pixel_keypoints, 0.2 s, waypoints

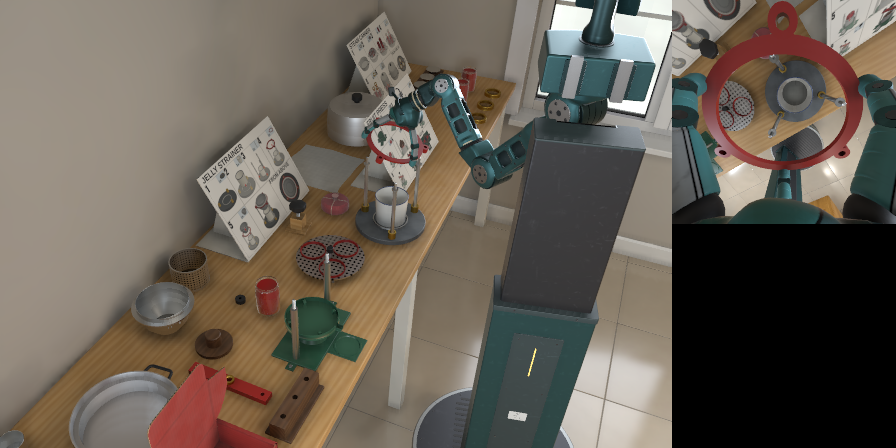R 176 -246 1993, -24 62 74, 97 16 17, 148, tips 0 -94 146, 79 46 147, -82 47 145. Base. Camera 2144, 0 -79 -61

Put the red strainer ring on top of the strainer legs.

R569335507531379503584384509t500518506i475481508m524481509 B500500500
